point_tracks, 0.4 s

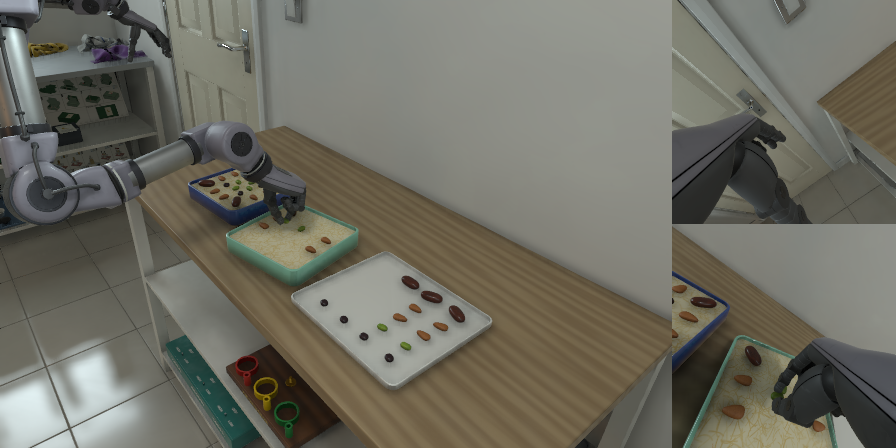R -108 -14 1086, 0 86 51, 87 -25 43, 0, tips 15 36 124, 21 56 126, 5 43 71, -11 40 63, -27 37 58. L -576 -519 1576, -1 86 51, -80 30 -52, 96, tips 15 12 123, 26 -105 124, 5 -106 125, -16 -106 122, -40 -102 103. Base. Camera 613, 1 -86 -51
0: (281.5, 164.5, 1.025)
1: (280.0, 217.5, 1.082)
2: (288.6, 215.2, 1.091)
3: (0.015, 0.036, 0.124)
4: (0.021, 0.056, 0.126)
5: (0.005, 0.043, 0.071)
6: (-0.011, 0.040, 0.063)
7: (-0.027, 0.037, 0.058)
10: (141.0, 13.3, 1.515)
11: (129.3, 57.3, 1.546)
12: (166.4, 52.5, 1.606)
13: (0.015, 0.012, 0.123)
14: (0.026, -0.105, 0.124)
15: (0.005, -0.106, 0.125)
16: (-0.016, -0.106, 0.122)
17: (-0.040, -0.102, 0.103)
base: (0.000, 0.000, 0.000)

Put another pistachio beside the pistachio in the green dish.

0: (282.6, 172.5, 1.034)
1: (281.0, 224.6, 1.091)
2: (289.5, 222.2, 1.100)
3: (0.015, 0.040, 0.123)
4: (0.021, 0.053, 0.124)
10: (141.0, 13.2, 1.515)
11: (129.3, 57.2, 1.546)
12: (166.5, 52.4, 1.606)
